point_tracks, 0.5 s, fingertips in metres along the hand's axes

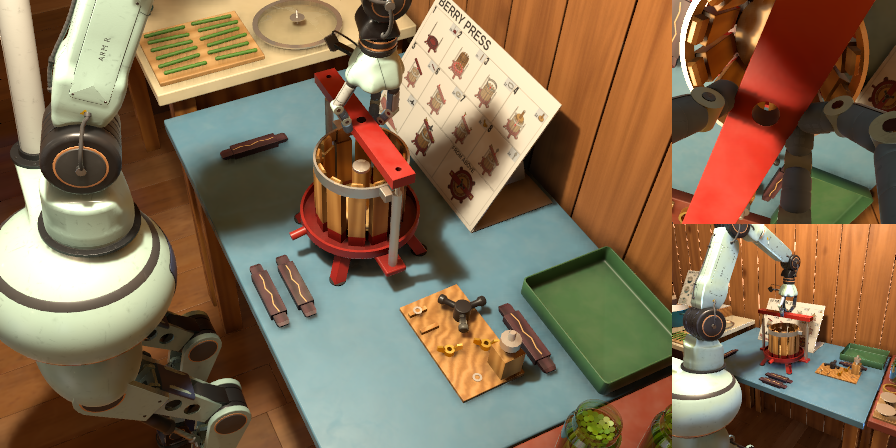R 58 -174 1323, -4 66 75, 94 -24 26, 28, tips 0 -38 146, 13 11 141, 3 10 145. Base. Camera 1136, -1 -68 -73
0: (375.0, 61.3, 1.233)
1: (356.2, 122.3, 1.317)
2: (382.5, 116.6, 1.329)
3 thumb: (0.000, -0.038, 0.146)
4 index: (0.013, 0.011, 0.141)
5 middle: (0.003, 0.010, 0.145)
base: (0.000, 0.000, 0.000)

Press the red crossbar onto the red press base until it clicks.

0: (375.4, 51.3, 1.219)
1: (360.2, 112.7, 1.304)
2: (378.5, 108.8, 1.313)
3 thumb: (0.000, 0.002, 0.127)
4 index: (-0.013, -0.007, 0.120)
5 middle: (0.029, -0.023, 0.106)
